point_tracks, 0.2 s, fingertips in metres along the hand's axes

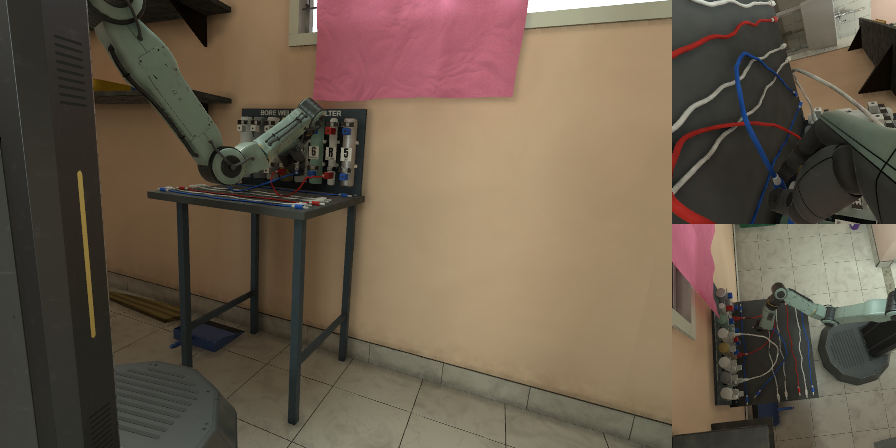R -140 -195 1321, 24 67 70, -89 -13 43, 0, tips 20 43 148, 22 69 150, 8 54 76, -13 51 68. Base. Camera 887, 5 -98 -20
0: (285.9, 143.3, 1.237)
1: (299.3, 170.4, 1.317)
2: (294.6, 170.0, 1.326)
3 thumb: (0.020, 0.043, 0.148)
4 index: (0.022, 0.069, 0.150)
5 middle: (0.008, 0.054, 0.076)
6 ring: (-0.013, 0.051, 0.068)
base: (0.000, 0.000, 0.000)

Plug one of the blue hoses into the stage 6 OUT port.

0: (290.8, 146.7, 1.273)
1: (302.9, 172.2, 1.357)
2: (298.3, 171.8, 1.365)
3 thumb: (0.021, 0.060, 0.142)
4 index: (0.025, 0.051, 0.143)
6 ring: (-0.013, 0.050, 0.068)
